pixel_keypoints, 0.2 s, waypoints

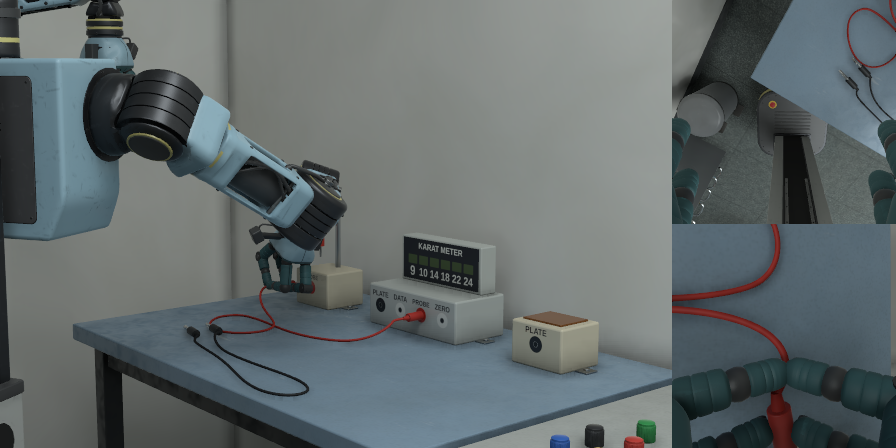R -107 119 1975, -33 85 40, -45 -52 73, 0, tips 19 -5 110, 19 7 110, -19 11 108, -19 -13 108. L -376 -172 1828, 0 99 14, 93 5 -36, 112, tips 19 66 131, 19 -66 131, -19 -66 131, -19 66 131. Base. Camera 435, 0 -99 -14

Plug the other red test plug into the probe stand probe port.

R462521507444610507440601507t500506495i500490493m500494496r500507496 L270233500
